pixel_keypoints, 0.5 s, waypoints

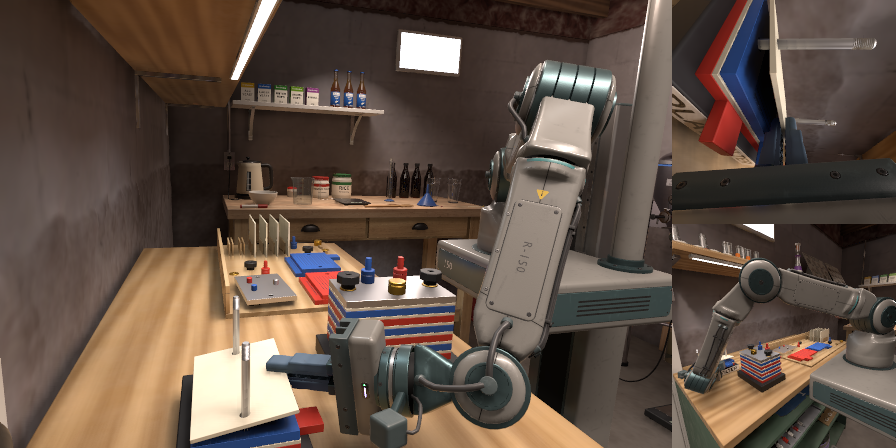R -64 165 483, -94 3 33, -11 -97 -21, 3. Base. Camera 1180, 4 -98 -17

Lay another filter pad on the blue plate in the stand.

R552728495450734498446695493 B500500500
